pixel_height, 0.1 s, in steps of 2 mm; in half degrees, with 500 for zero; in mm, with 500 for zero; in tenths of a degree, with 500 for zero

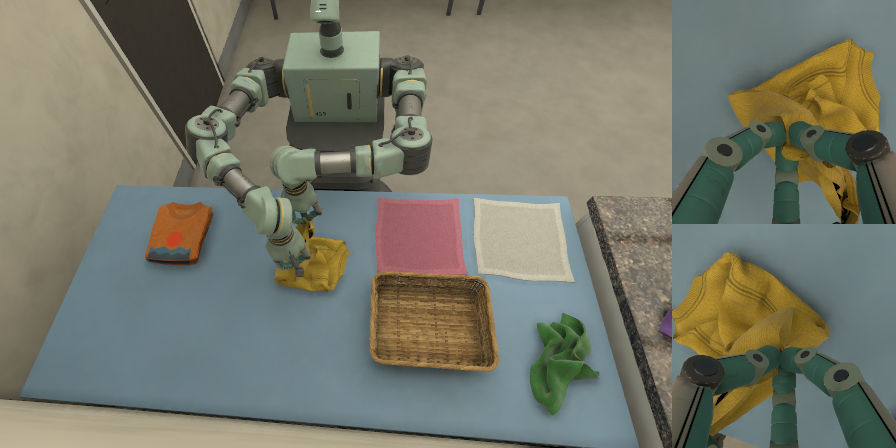R -177 874 388, 0 100 0, -100 0 4, 0, tips 0 -11 146, 4 2 148, -5 3 148. L -150 873 525, 0 100 1, 99 0 -15, 2, tips 0 12 145, 6 -2 148, -9 -2 148. Base. Camera 1835, -6 87 49, 100 7 0

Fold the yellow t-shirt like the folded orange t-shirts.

R293260480500500500548t500530479i462478458m538478459 L305216480500500500543t500471480i462521459m540520460 B500500500
